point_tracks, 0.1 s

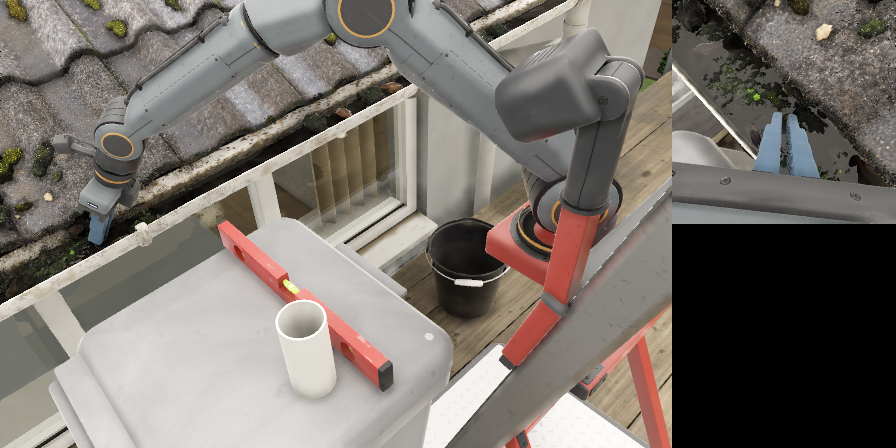R -443 18 1032, -44 60 67, 19 -66 72, 8. Camera 1600, -10 -75 -66
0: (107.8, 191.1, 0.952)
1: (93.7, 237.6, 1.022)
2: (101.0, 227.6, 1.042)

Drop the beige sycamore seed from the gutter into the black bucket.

0: (107.2, 189.8, 0.950)
1: (93.4, 235.9, 1.021)
2: (100.1, 226.9, 1.039)
